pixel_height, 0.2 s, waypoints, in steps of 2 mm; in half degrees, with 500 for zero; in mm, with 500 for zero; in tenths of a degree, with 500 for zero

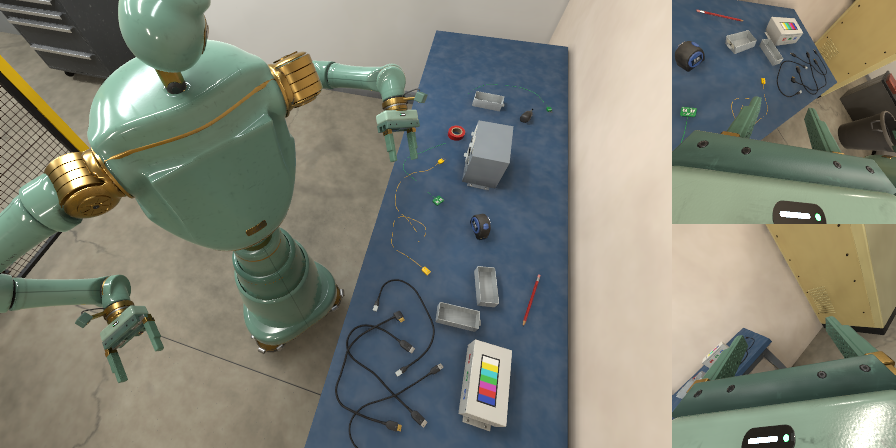R -511 837 138, 57 7 -82, -78 36 -51, 110. L 144 736 648, 14 55 -82, -85 -36 -39, 62. Base. Camera 1832, -5 86 51, 100 6 0

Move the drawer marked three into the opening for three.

R139360497 L427132551518468497489 B500500500
